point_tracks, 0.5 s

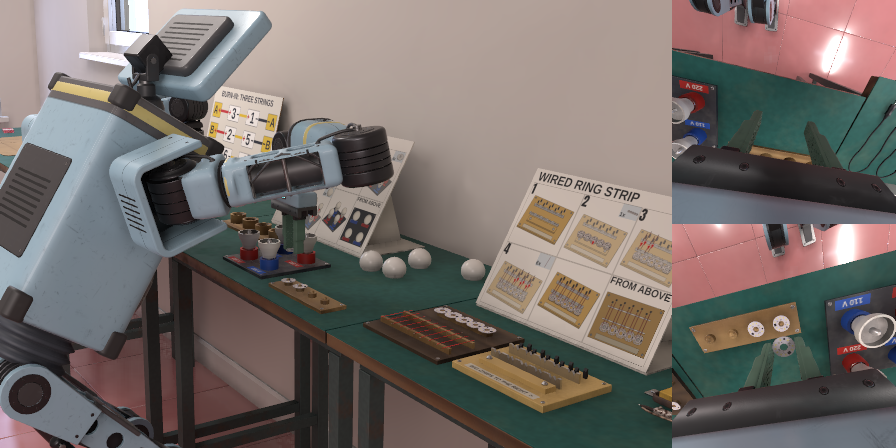R -89 45 1971, -1 97 23, -54 -20 82, 30. L -351 -76 2283, -1 97 24, -54 -20 82, 60. Base. Camera 603, 1 -97 -24
0: (292.7, 188.4, 1.943)
1: (298.7, 247.4, 1.951)
2: (286.6, 242.1, 1.992)
10: (188.6, 142.4, 2.254)
11: (183.4, 188.7, 2.315)
12: (197.1, 194.5, 2.250)
base: (0.000, 0.000, 0.000)

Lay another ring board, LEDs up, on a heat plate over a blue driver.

0: (271.3, 172.3, 2.034)
1: (276.3, 228.4, 2.045)
2: (266.4, 224.1, 2.081)
10: (188.5, 142.2, 2.254)
11: (183.3, 188.5, 2.315)
12: (197.1, 194.3, 2.250)
